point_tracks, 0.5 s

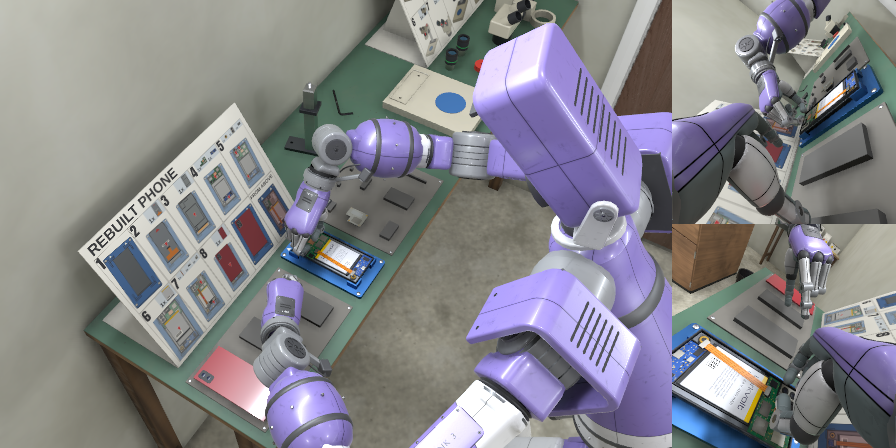R -54 44 1393, -2 63 78, -53 65 -54, 6, tips 17 32 107, 18 62 108, 7 43 74, -10 40 66. L -103 149 1277, -26 14 95, -18 96 -19, 55, tips 15 1 125, 15 -94 126, 6 -44 74, -10 -40 66. Base. Camera 1159, 0 -61 -79
0: (308.0, 206.7, 1.300)
1: (312.3, 240.3, 1.400)
2: (305.4, 248.6, 1.386)
3: (0.017, 0.032, 0.107)
4: (0.018, 0.062, 0.108)
5: (0.007, 0.043, 0.074)
6: (-0.010, 0.040, 0.066)
10: (293.1, 299.6, 1.162)
11: (276.2, 321.6, 1.270)
12: (284.2, 282.2, 1.284)
13: (0.015, 0.001, 0.125)
14: (0.015, -0.094, 0.126)
15: (0.006, -0.044, 0.074)
16: (-0.010, -0.040, 0.066)
base: (0.000, 0.000, 0.000)

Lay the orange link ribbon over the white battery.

0: (316.4, 204.5, 1.275)
1: (320.6, 238.5, 1.376)
2: (312.6, 247.7, 1.361)
3: (0.017, 0.030, 0.107)
4: (0.017, 0.064, 0.108)
5: (0.007, 0.043, 0.075)
6: (-0.010, 0.040, 0.065)
10: (293.0, 299.6, 1.162)
11: (276.2, 321.5, 1.270)
12: (284.1, 282.2, 1.284)
14: (0.015, -0.095, 0.126)
